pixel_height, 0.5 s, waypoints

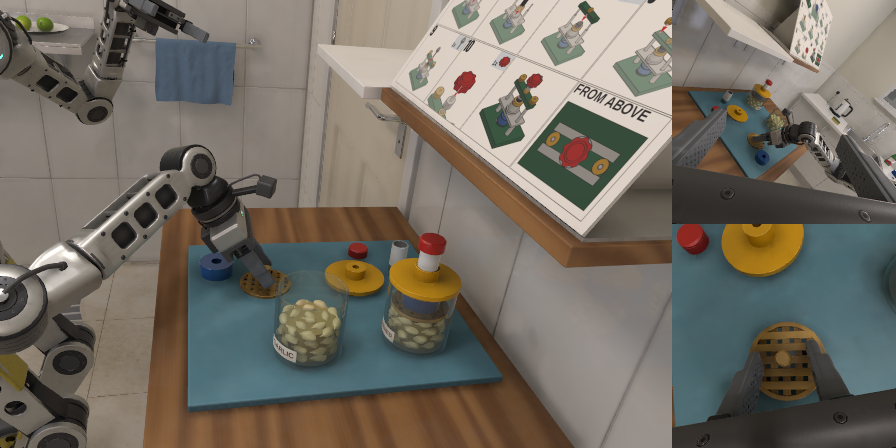R -67 477 752, 54 83 11, 20 0 -98, 44. L -282 165 1097, 69 11 -71, -62 -43 -66, 110. Base. Camera 516, 5 45 89, 99 -10 0

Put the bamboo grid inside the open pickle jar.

R264269039500500500457 B500500500
